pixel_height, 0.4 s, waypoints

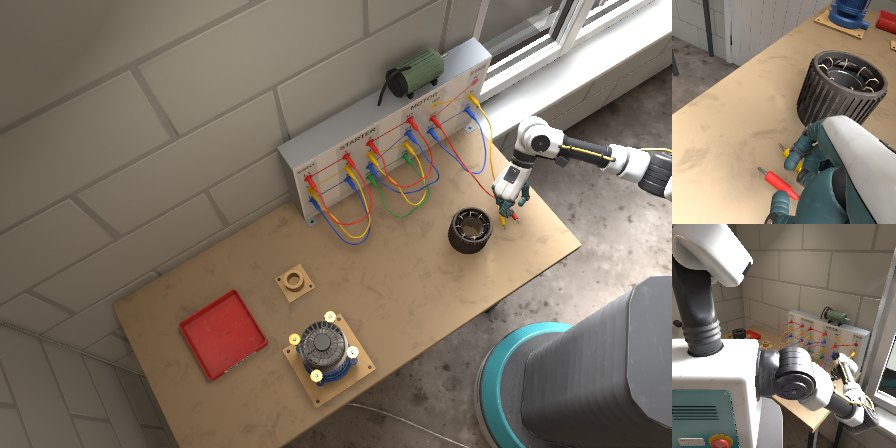R 425 1395 622, 26 92 -31, -76 0 -65, 11, tips 17 28 106, 17 66 108, 6 43 74, -10 40 66, -21 39 60. Base. Camera 1418, -4 92 39, 100 5 0

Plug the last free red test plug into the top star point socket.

R513215000501511501501t500500500i500500500m500500500r500500500l500500500 B500500500
